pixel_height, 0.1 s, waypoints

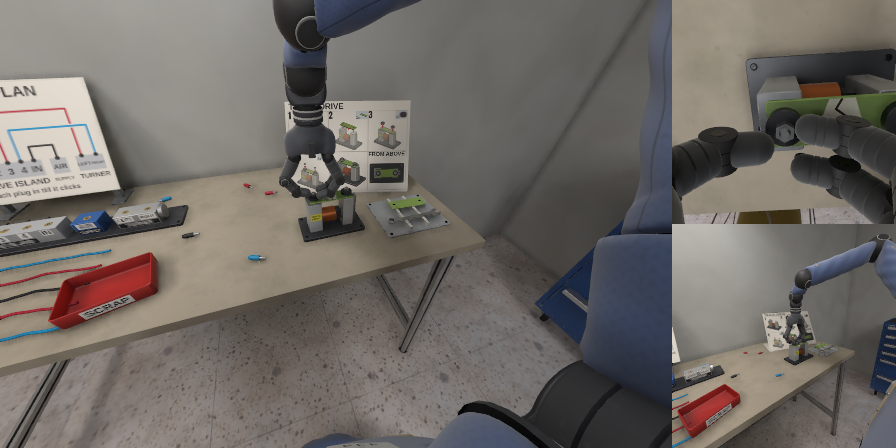R -58 314 486, -1 100 0, 99 1 17, 12, tips 0 -18 159, 15 17 161, -15 16 160. Base. Head -14 40. Camera 433, 0 64 76, 100 0 0

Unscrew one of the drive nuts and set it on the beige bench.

R311194118500570500499t500499501i500500500m500499499 B500500500 E503500
